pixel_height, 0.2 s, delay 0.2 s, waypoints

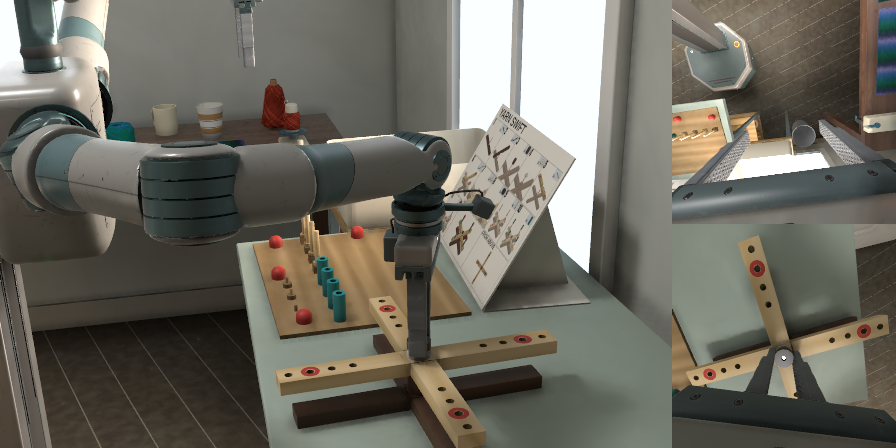R 93 575 1085, 0 100 0, -20 0 -98, 31. L -220 328 2029, 0 100 0, -19 0 98, 128. Base. Camera 673, -1 34 94, 100 4 0

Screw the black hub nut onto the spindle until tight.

R417341096500620501489 L245056345 B500500500
